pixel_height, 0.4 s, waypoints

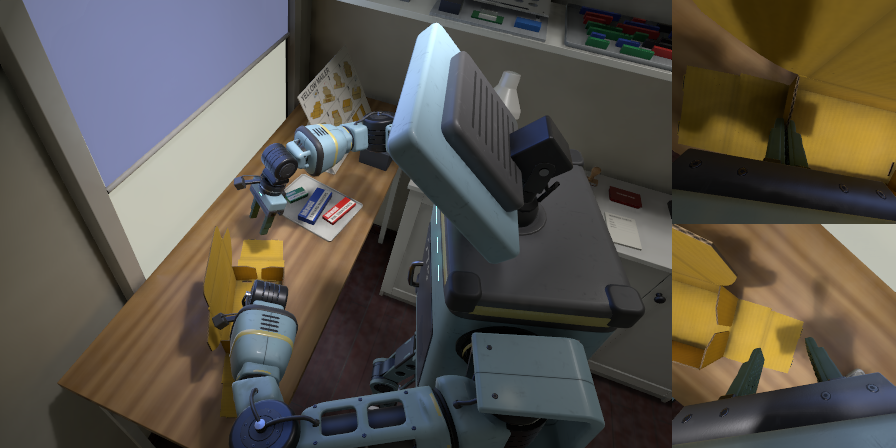R -140 877 781, -28 95 -13, -53 -4 85, 56. L -127 944 451, -25 97 -1, -5 0 100, 2. Base. Camera 987, 6 74 67, 100 -8 0

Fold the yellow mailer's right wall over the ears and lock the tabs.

R257213063499546501500 L248345035500501498498 B500500500
